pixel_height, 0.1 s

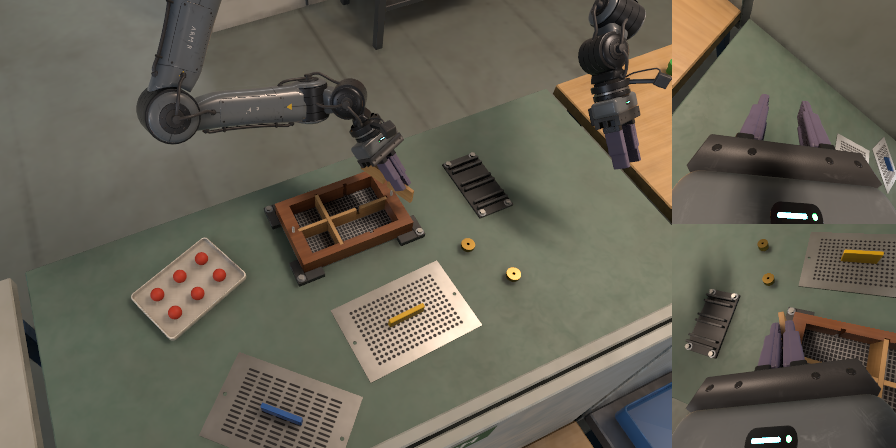R 134 976 743, 53 70 -48, -67 0 -74, 7. L 565 878 725, 28 64 -71, -72 -35 -60, 42. Base. Camera 1087, 0 84 55, 100 0 0

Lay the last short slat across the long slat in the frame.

R387189111500518500493 L626158208
